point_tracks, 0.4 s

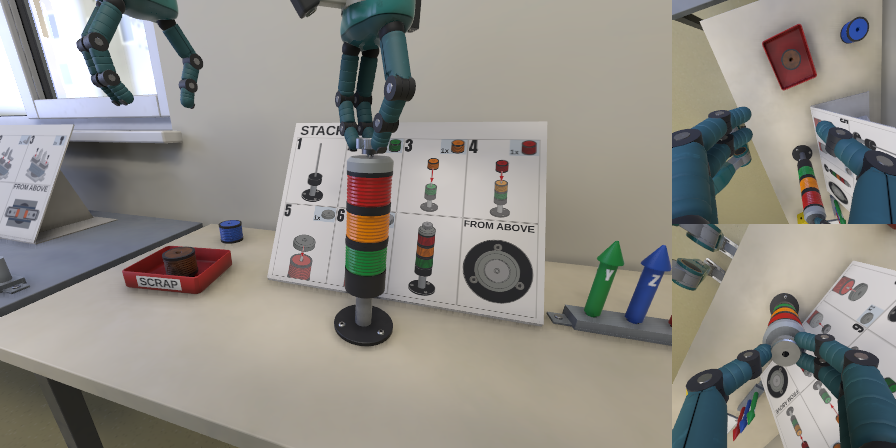R 38 -94 298, 0 95 33, -37 -30 88, 21, tips 0 -19 145, 12 18 146, -12 18 146. L -238 -171 364, 0 94 33, 58 -27 77, 63, tips 0 41 145, 12 -40 146, -12 -39 146. Base. Head 17 19. Camera 254, 0 -95 -32
0: (375.4, 0.6, 0.258)
1: (379.6, 135.8, 0.280)
2: (361.5, 134.9, 0.315)
3: (0.000, -0.019, 0.145)
4: (0.012, 0.018, 0.146)
5: (-0.012, 0.018, 0.146)
10: (133.1, -19.4, 0.325)
11: (186.1, 95.7, 0.397)
12: (117.4, 89.6, 0.332)
13: (0.000, 0.041, 0.145)
14: (0.012, -0.040, 0.146)
15: (-0.012, -0.039, 0.146)
base: (0.000, 0.000, 0.000)
head: (0.297, 0.330)

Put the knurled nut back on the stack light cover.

0: (374.6, 1.0, 0.259)
1: (363.4, 135.5, 0.288)
2: (374.5, 135.0, 0.309)
3: (0.000, -0.007, 0.140)
4: (0.012, 0.009, 0.143)
5: (-0.012, 0.009, 0.143)
10: (133.2, -19.3, 0.325)
11: (186.2, 95.7, 0.397)
12: (117.5, 89.6, 0.332)
13: (0.000, 0.040, 0.145)
14: (0.012, -0.039, 0.146)
15: (-0.012, -0.040, 0.147)
